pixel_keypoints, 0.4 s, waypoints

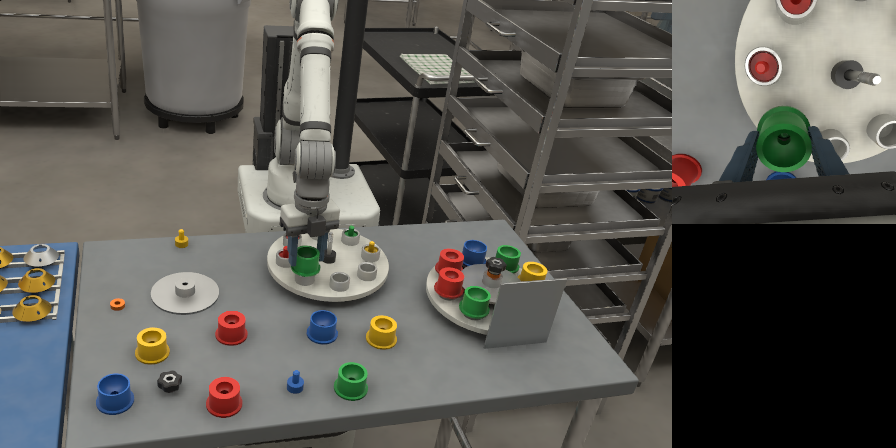R -61 68 1457, -9 85 52, 91 -14 39, 51. Base. Camera 912, 10 -85 -52

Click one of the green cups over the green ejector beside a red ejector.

R473489509455565510482558508 B500500500
